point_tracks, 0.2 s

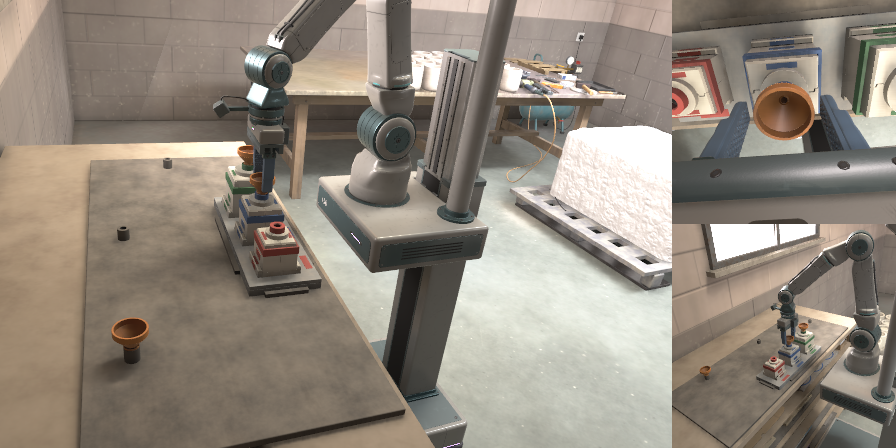R -149 -92 1141, -11 89 45, -35 -46 82, 64. Base. Camera 614, 10 -89 -45
0: (264.7, 120.6, 1.087)
1: (266.8, 186.0, 1.107)
2: (256.9, 169.9, 1.176)
base: (0.000, 0.000, 0.000)

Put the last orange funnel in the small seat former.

0: (265.0, 114.1, 1.082)
1: (267.5, 180.6, 1.098)
2: (256.9, 163.7, 1.172)
